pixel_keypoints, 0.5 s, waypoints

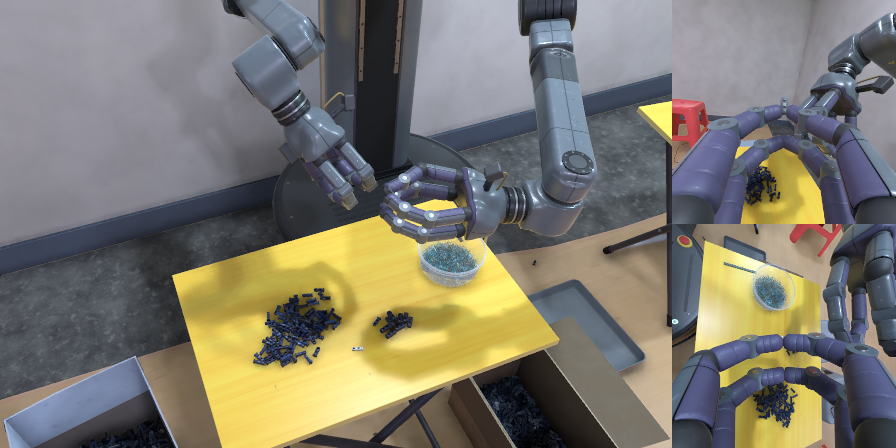R 37 -45 1089, 56 72 41, 36 22 -90, 0, tips 22 -9 156, 22 8 156, -22 7 156, -22 -8 156. L 87 -33 1000, -99 -2 -13, -6 -82 57, 2, tips 22 10 175, 22 -11 175, -22 -6 174, -22 6 174. Camera 1441, 0 -70 -71

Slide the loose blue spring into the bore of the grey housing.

R463390451528435440529441439t500503498i500496498m500495498r500506497 L623468461547445464547455463t500479489i501532481m500529483r500471484
